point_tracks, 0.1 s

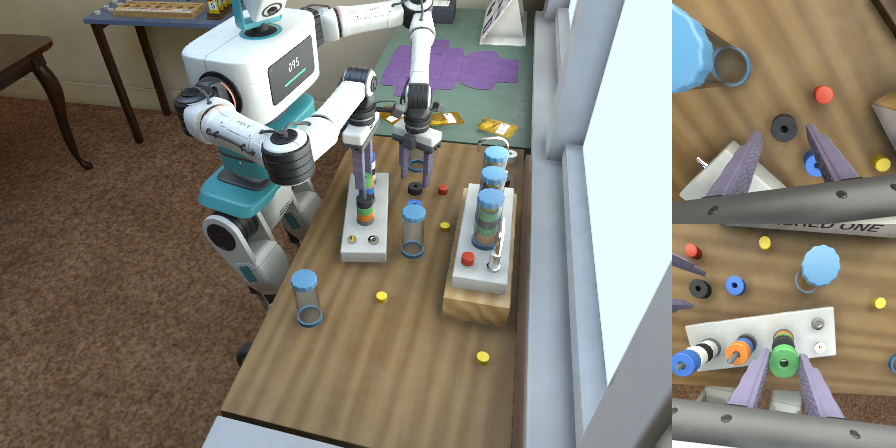R 69 -113 1286, 7 75 66, -36 64 -68, 40. L 228 -132 1487, 7 75 66, 75 39 -53, 64. Base. Camera 946, -7 -75 -66
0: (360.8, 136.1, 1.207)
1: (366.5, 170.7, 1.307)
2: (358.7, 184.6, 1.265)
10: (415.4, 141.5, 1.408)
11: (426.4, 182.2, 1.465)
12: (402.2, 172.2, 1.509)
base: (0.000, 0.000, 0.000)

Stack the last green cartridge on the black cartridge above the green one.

0: (360.8, 137.2, 1.209)
1: (364.1, 176.1, 1.295)
2: (361.3, 180.9, 1.281)
10: (415.4, 142.1, 1.409)
11: (426.4, 182.8, 1.466)
12: (402.2, 172.8, 1.510)
